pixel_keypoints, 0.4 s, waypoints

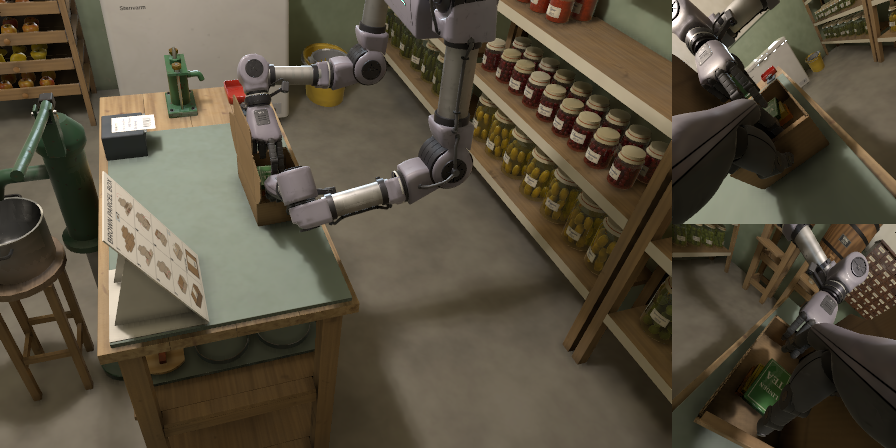R -166 -166 1426, -6 75 66, 35 63 -69, 96, tips 15 -10 124, 26 102 125, 5 104 126, -11 40 66, -27 37 59. L -116 -39 1360, -11 63 77, 28 76 -59, 5, tips 15 -41 123, 22 -61 125, 5 -60 124, -12 -43 55, -28 -40 51. Base. Camera 1726, 6 -75 -66

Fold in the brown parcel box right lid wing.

R444302522439347521451381522t500498499i500504499m500502500r500500500l500501499 L454424500452480502451472499t502488496i499510496m500507498r500500500l500500500 B500500499
